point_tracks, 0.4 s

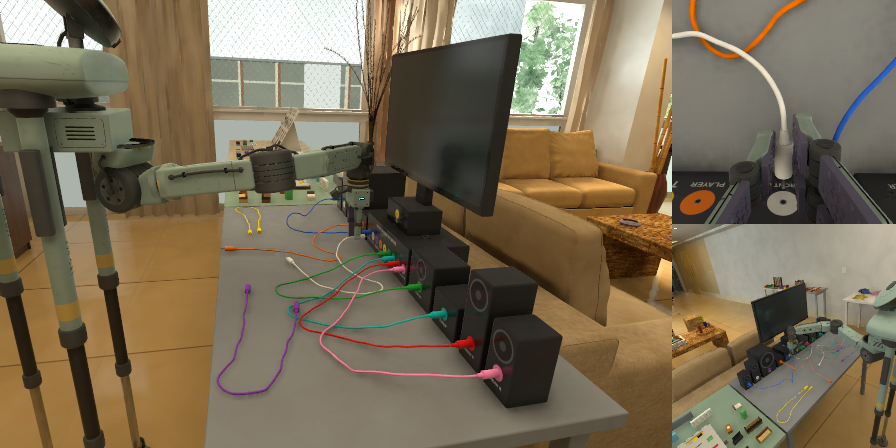R 63 27 1284, -2 95 32, -23 -31 92, 13. Base. Camera 487, 4 -95 -32
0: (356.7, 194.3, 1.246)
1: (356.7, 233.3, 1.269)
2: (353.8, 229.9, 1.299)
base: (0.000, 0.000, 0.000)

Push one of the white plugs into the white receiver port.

0: (359.4, 194.2, 1.248)
1: (358.8, 232.5, 1.277)
2: (357.0, 230.4, 1.296)
